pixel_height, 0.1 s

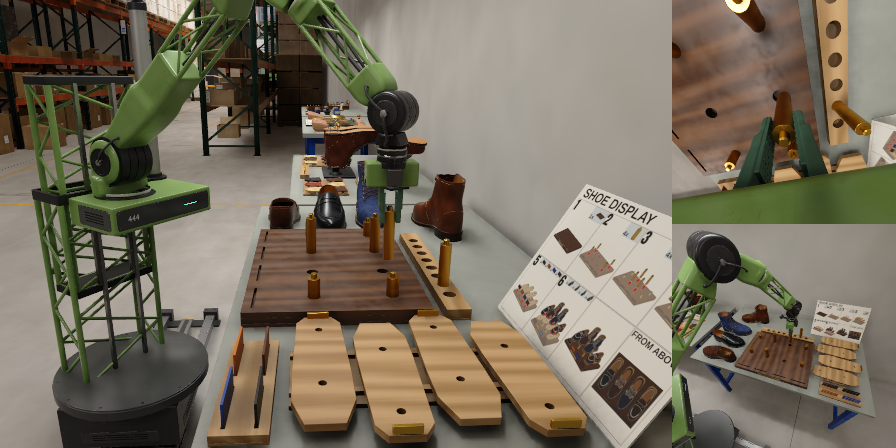R 123 320 1068, 1 100 0, 100 -1 7, 24. Base. Camera 467, 0 29 96, 100 -1 0

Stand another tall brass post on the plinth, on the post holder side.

R384225141500500501492 B500500500
